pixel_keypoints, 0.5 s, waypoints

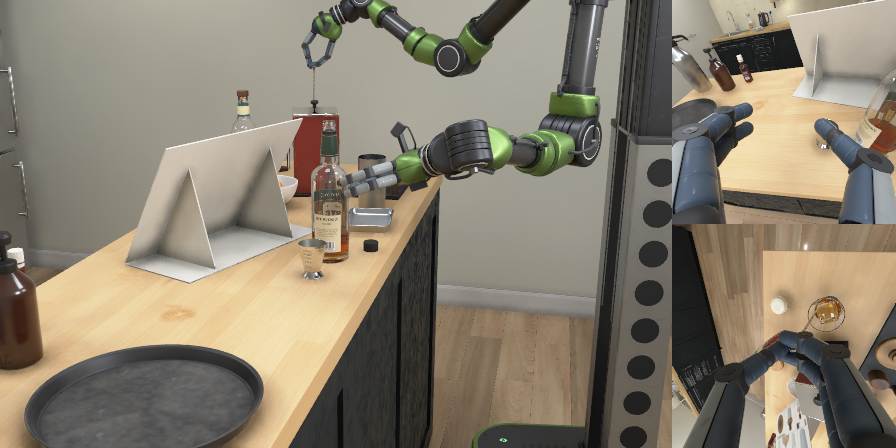R -72 -478 2395, -41 86 30, 91 42 5, 0, tips 0 -4 144, 12 3 146, -12 3 146. L 29 -67 1475, -94 30 19, 18 -3 98, 68, tips 0 43 145, 12 -42 147, -12 -42 146. Base. Camera 1491, -1 -96 -29

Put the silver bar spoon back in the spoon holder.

R490202500471256500477260500t500505498i500496499m500496498 L578412499521443502512443498t500500500i500499500m500500500 B500500500
